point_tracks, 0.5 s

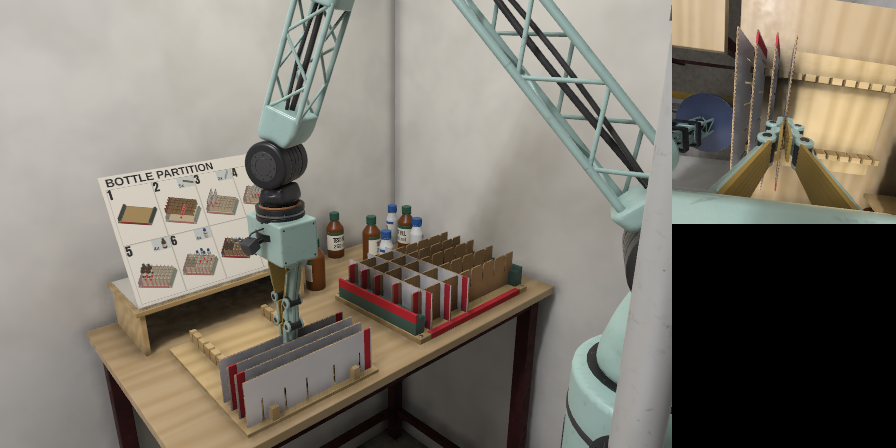R -92 212 1033, 4 95 31, -61 -23 76, 2. Camera 620, -4 -95 -31
0: (284.0, 274.6, 0.995)
1: (291.2, 333.0, 1.024)
2: (285.1, 328.7, 1.041)

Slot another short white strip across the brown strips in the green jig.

0: (283.5, 267.2, 0.990)
1: (290.3, 325.8, 1.020)
2: (284.8, 322.0, 1.036)
